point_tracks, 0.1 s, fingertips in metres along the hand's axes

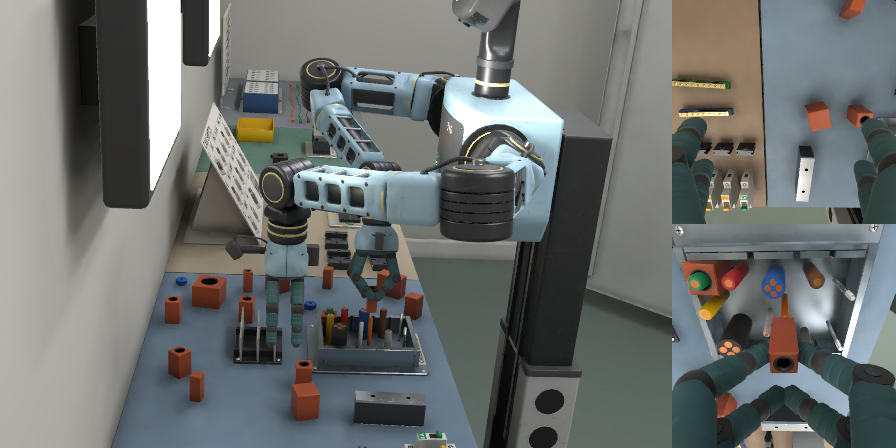R 72 133 1650, -5 99 11, 100 4 7, 13, tips 19 -15 130, 19 15 130, -19 6 127, -19 -5 127. L -81 145 1336, -6 93 36, -6 -36 93, 112, tips 19 66 131, 19 -66 131, -19 -66 131, -19 66 131. Base. Camera 1722, 6 -93 -36
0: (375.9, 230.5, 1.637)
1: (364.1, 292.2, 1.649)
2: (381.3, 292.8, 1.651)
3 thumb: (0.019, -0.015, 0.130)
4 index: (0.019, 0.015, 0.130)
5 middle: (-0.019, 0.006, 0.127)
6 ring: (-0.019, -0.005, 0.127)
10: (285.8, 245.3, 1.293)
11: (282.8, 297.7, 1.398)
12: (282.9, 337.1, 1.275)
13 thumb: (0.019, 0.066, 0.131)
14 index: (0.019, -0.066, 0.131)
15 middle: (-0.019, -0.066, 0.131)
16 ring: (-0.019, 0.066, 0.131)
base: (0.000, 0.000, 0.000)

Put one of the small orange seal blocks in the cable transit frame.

0: (375.9, 232.1, 1.638)
1: (367.3, 293.9, 1.651)
2: (377.6, 294.3, 1.652)
3 thumb: (0.019, 0.000, 0.124)
4 index: (0.019, -0.008, 0.119)
5 middle: (-0.019, -0.007, 0.120)
6 ring: (-0.019, 0.007, 0.120)
10: (285.6, 245.3, 1.293)
11: (282.7, 297.7, 1.398)
12: (282.8, 337.1, 1.275)
